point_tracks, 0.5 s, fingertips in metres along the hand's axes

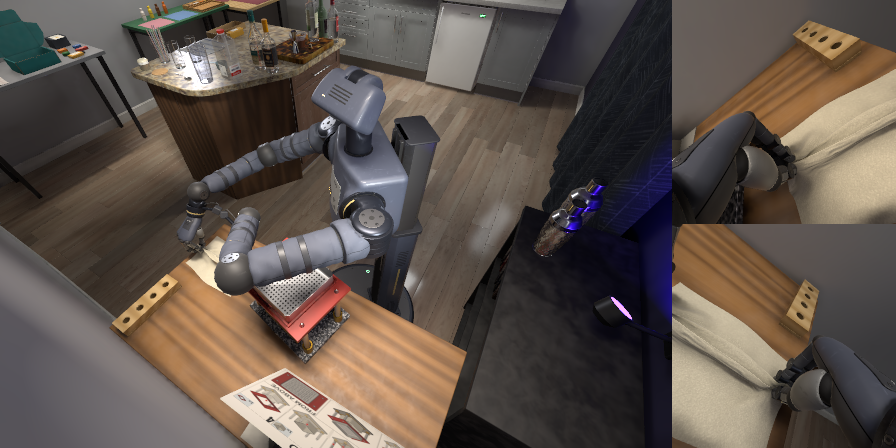R -509 95 1146, 7 69 72, -52 64 -56, 0, tips 15 37 126, 22 49 125, 4 49 126, -12 47 121, -27 49 110. L -350 169 1065, -2 65 76, 55 -63 55, 0, tips 15 -36 125, 20 -50 125, 4 -49 125, -13 -47 122, -28 -90 109. Base. Camera 950, -2 -66 -75
0: (186.0, 226.6, 1.059)
1: (201.5, 246.4, 1.152)
2: (197.4, 250.1, 1.140)
3 thumb: (0.015, 0.037, 0.126)
4 index: (0.022, 0.049, 0.125)
5 middle: (0.004, 0.049, 0.126)
6 ring: (-0.012, 0.047, 0.121)
7 little: (-0.027, 0.049, 0.110)
10: (226.0, 251.6, 0.973)
11: (236.8, 269.3, 1.070)
12: (232.6, 273.5, 1.059)
13 thumb: (0.015, -0.036, 0.125)
14 index: (0.020, -0.050, 0.125)
15 middle: (0.004, -0.049, 0.125)
16 ring: (-0.013, -0.047, 0.122)
17 little: (-0.028, -0.090, 0.109)
base: (0.000, 0.000, 0.000)

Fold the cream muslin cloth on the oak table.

0: (179.0, 224.8, 1.030)
1: (195.4, 245.3, 1.123)
2: (191.2, 249.0, 1.112)
3 thumb: (0.017, 0.056, 0.120)
4 index: (0.021, 0.041, 0.122)
5 middle: (0.005, 0.045, 0.123)
6 ring: (-0.012, 0.047, 0.122)
10: (220.5, 248.5, 0.944)
11: (232.1, 267.1, 1.041)
12: (227.8, 271.3, 1.030)
13 thumb: (0.016, -0.050, 0.120)
14 index: (0.020, -0.042, 0.122)
15 middle: (0.004, -0.047, 0.123)
